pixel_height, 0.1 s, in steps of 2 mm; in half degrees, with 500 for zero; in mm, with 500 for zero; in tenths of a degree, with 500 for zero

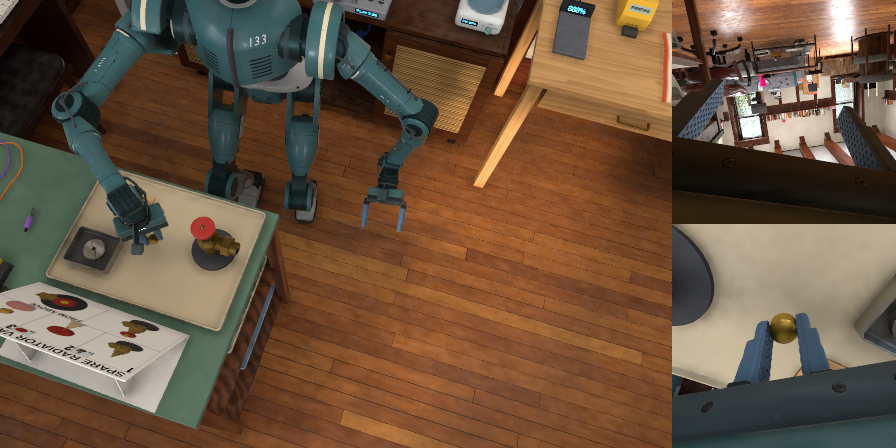R -427 1242 504, -1 100 -1, -91 -1 -41, 24. L 194 1546 678, -14 35 -93, 91 -33 -26, 109. Base. Camera 2121, 3 91 40, 100 -3 0

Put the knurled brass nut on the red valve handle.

R149231460500481500490 L381225288500500500500
